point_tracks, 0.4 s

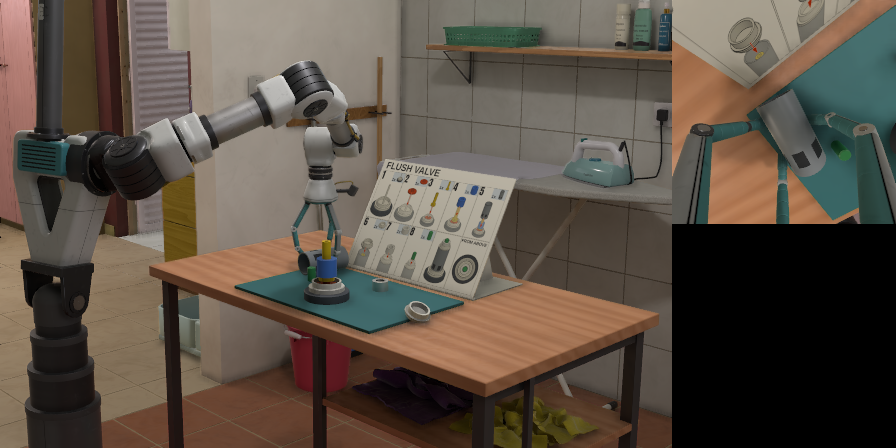R -37 85 2494, 0 98 22, -39 20 -90, 64, tips 0 -35 198, 39 22 199, -32 16 198. Base. Camera 671, 0 -98 -22
0: (319.9, 210.1, 2.468)
1: (327.0, 253.0, 2.532)
2: (313.3, 260.8, 2.457)
3: (0.000, -0.035, 0.198)
4: (0.039, 0.022, 0.199)
5: (-0.032, 0.016, 0.198)
base: (0.000, 0.000, 0.000)

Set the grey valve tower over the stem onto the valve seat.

0: (319.2, 201.0, 2.452)
1: (325.8, 243.9, 2.514)
2: (314.7, 251.5, 2.452)
3: (0.000, -0.009, 0.191)
4: (-0.003, -0.003, 0.186)
5: (0.004, 0.001, 0.187)
